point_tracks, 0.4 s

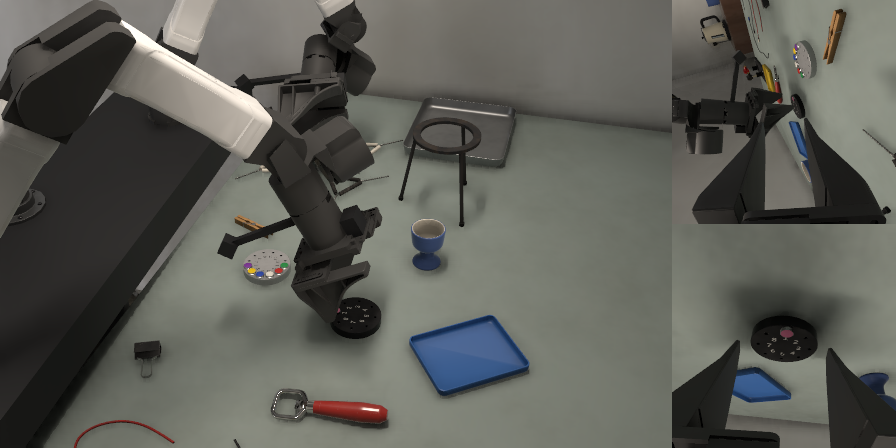R -5 96 1021, 46 76 45, 19 -58 79, 75. L -82 -143 1217, -7 83 -56, 18 56 81, 34. Camera 728, -3 -80 -60
0: (287.1, 226.2, 0.967)
1: (324.1, 319.0, 0.984)
2: (337.9, 272.3, 1.059)
10: (290.8, 78.3, 1.284)
11: (287.0, 144.0, 1.239)
12: (279.1, 121.6, 1.195)

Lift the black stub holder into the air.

0: (303.3, 241.7, 0.978)
1: (337.4, 334.0, 0.995)
2: (351.4, 286.6, 1.070)
10: (293.8, 77.2, 1.282)
11: (290.2, 143.0, 1.238)
12: (282.2, 120.6, 1.194)
